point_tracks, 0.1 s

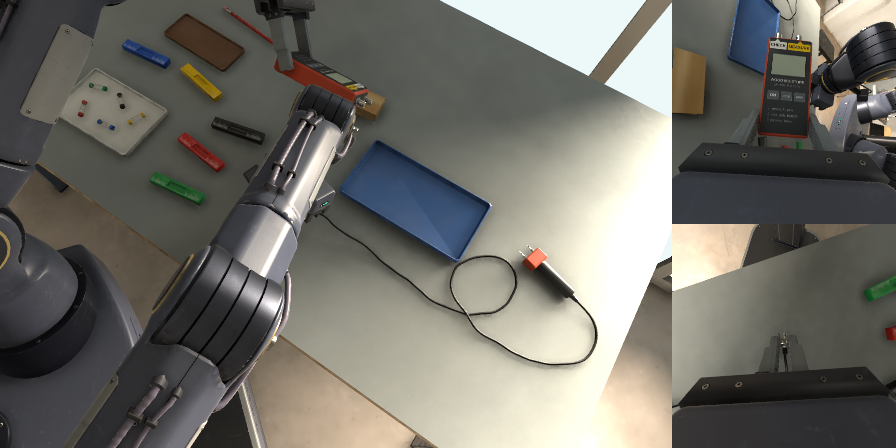R -90 -2 794, -33 61 72, -68 -68 27, 13. L -62 -257 771, 17 94 28, -38 33 -87, 65. Camera 1572, 4 -40 -92
0: (299.9, 171.2, 0.708)
1: (286.4, 228.8, 0.790)
2: (273.1, 215.0, 0.799)
10: (280.5, -22.0, 0.737)
11: (283.1, 61.4, 0.734)
12: (307.3, 59.4, 0.808)

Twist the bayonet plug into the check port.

0: (312.7, 172.2, 0.680)
1: (291.2, 228.9, 0.762)
2: (284.2, 219.3, 0.769)
10: (280.3, -22.1, 0.737)
11: (284.5, 61.1, 0.738)
12: (306.0, 59.4, 0.803)
